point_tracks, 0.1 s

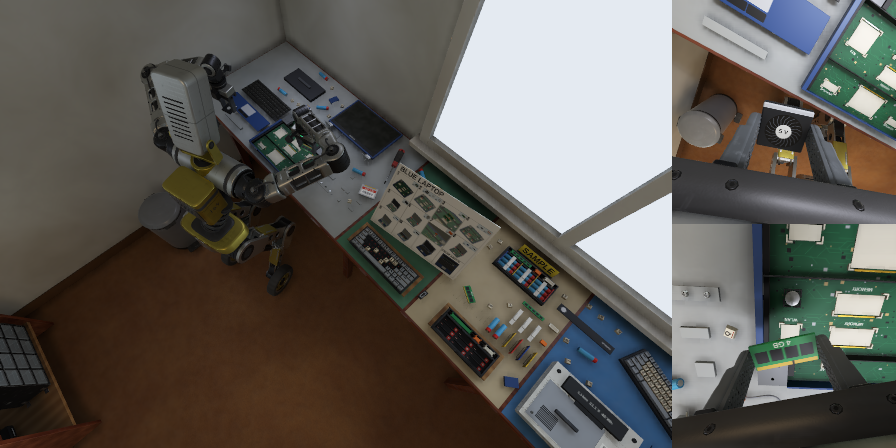R -130 -346 1445, 2 41 91, -84 -48 24, 67. L -468 -512 1386, 2 41 91, 84 49 -24, 49. Base. Camera 1268, -2 -41 -91
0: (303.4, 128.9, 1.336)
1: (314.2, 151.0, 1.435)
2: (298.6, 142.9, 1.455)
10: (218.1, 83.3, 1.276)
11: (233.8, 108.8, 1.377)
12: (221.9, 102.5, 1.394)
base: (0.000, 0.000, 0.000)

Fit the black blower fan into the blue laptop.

0: (303.3, 128.9, 1.335)
1: (313.3, 150.6, 1.435)
2: (299.5, 143.4, 1.454)
10: (217.9, 83.3, 1.276)
11: (232.8, 108.3, 1.378)
12: (222.6, 103.0, 1.392)
base: (0.014, -0.001, -0.097)
